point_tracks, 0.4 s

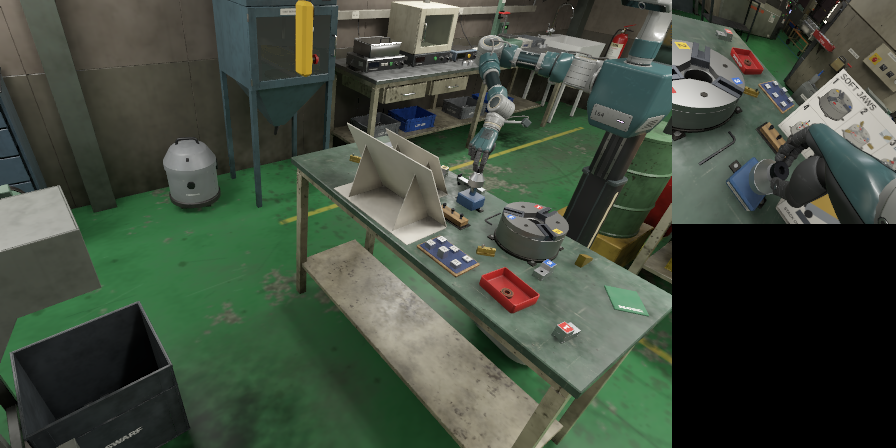R 525 -205 1452, -5 82 57, -60 44 -67, 20, tips 15 27 124, 24 62 125, 6 63 125, -10 43 56, -22 42 51. Base. Camera 1618, 6 -82 -58
0: (488.4, 135.6, 1.383)
1: (481.4, 164.8, 1.466)
2: (477.5, 168.6, 1.438)
3: (0.015, 0.027, 0.124)
4: (0.024, 0.062, 0.125)
5: (0.006, 0.063, 0.125)
6: (-0.010, 0.043, 0.056)
7: (-0.022, 0.042, 0.051)
base: (0.000, 0.000, 0.000)

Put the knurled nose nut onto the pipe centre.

0: (487.8, 136.9, 1.386)
1: (481.8, 167.4, 1.459)
2: (476.1, 168.2, 1.451)
3: (0.016, 0.041, 0.121)
4: (0.023, 0.055, 0.123)
5: (0.006, 0.057, 0.123)
